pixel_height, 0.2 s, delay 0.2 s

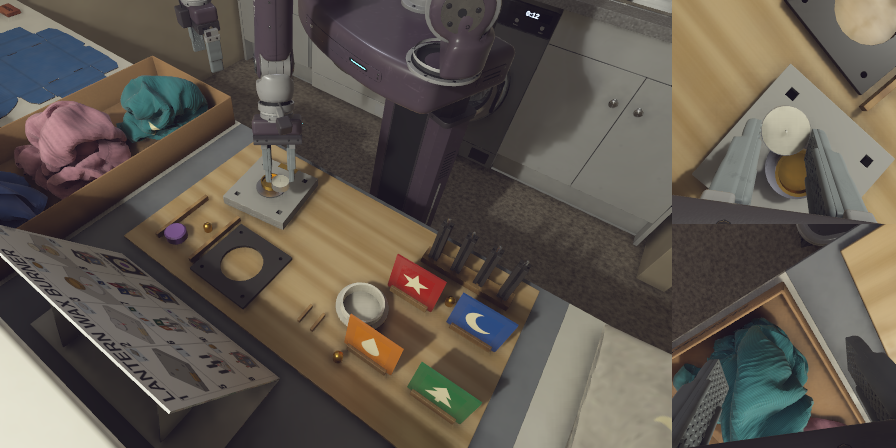R -271 514 910, 0 100 0, 56 0 -83, 94. L -83 615 628, 4 94 -35, -100 1 -8, 36. Base. Camera 720, 4 78 63, 100 -6 0

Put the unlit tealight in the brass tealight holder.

R207054206 L268165090501500500497 B500500500
